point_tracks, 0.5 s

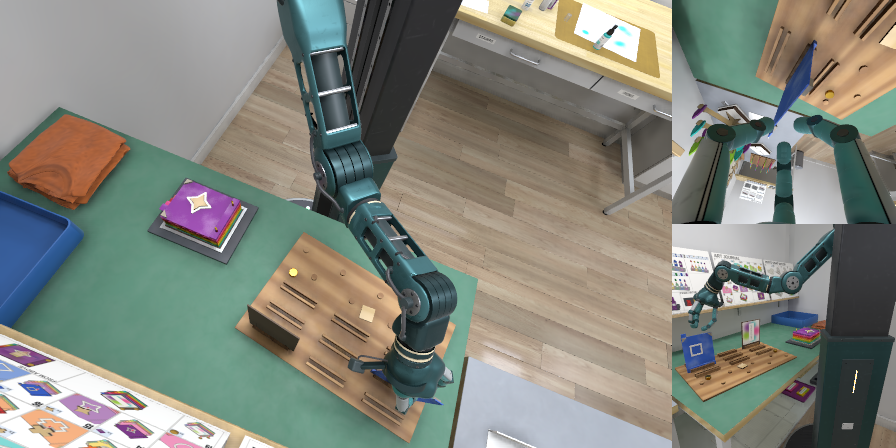R 152 294 634, 26 59 76, 53 -75 40, 28, tips 0 -22 152, 19 11 152, -19 11 152. Base. Camera 863, 15 -43 -89
0: (411.2, 363.6, 0.543)
1: (411.6, 394.2, 0.624)
2: (422.9, 370.0, 0.643)
3: (0.000, -0.022, 0.152)
4: (0.019, 0.011, 0.152)
5: (-0.019, 0.011, 0.152)
base: (0.000, 0.000, 0.000)

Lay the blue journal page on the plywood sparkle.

0: (412.3, 367.0, 0.543)
1: (414.1, 397.6, 0.623)
2: (424.7, 373.1, 0.643)
3: (0.000, -0.022, 0.153)
4: (0.019, 0.011, 0.153)
5: (-0.019, 0.011, 0.153)
